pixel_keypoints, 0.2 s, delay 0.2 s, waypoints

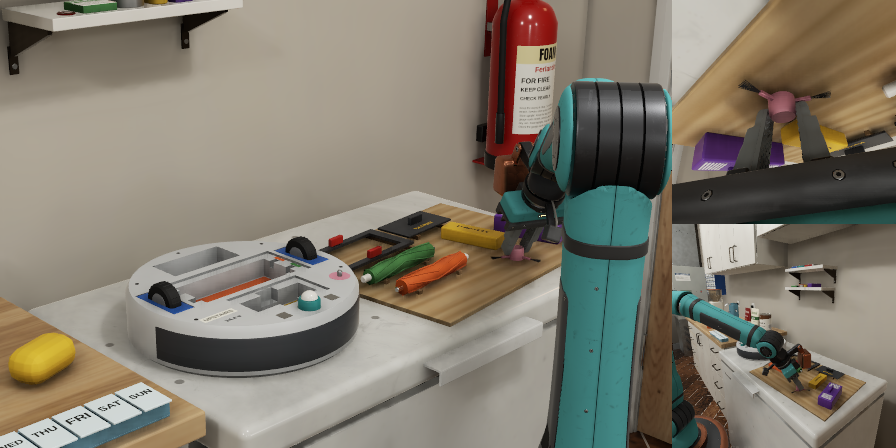R 305 36 1888, -19 64 75, -94 11 -33, 24. Camera 684, 1 -94 -33

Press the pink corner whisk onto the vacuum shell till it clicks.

R687424475670496474660497478
